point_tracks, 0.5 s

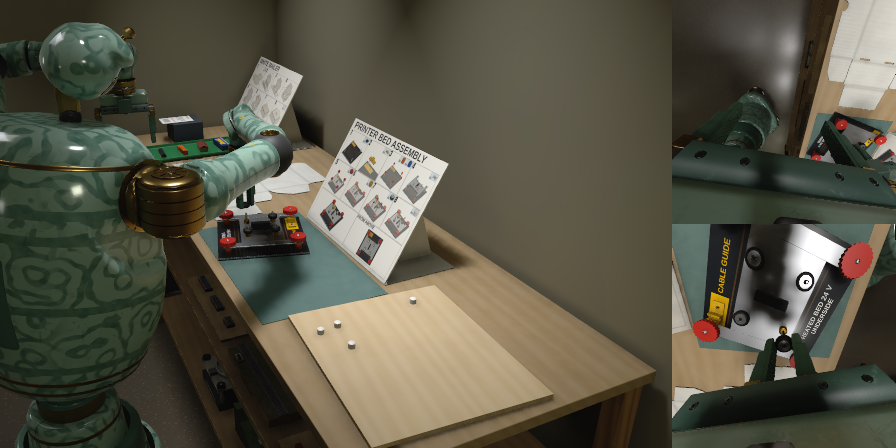R -232 -56 1664, -1 91 41, -71 28 -64, 23. L -521 -212 1637, -1 91 41, 94 -13 32, 110. Base. Camera 720, 1 -91 -41
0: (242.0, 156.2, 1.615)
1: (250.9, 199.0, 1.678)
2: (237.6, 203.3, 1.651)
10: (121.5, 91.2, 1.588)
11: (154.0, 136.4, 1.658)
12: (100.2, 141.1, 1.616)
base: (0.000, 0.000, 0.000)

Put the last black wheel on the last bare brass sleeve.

0: (242.6, 160.2, 1.619)
1: (247.9, 203.8, 1.675)
2: (241.7, 205.9, 1.662)
10: (121.5, 91.2, 1.587)
11: (154.0, 136.4, 1.657)
12: (100.1, 141.1, 1.616)
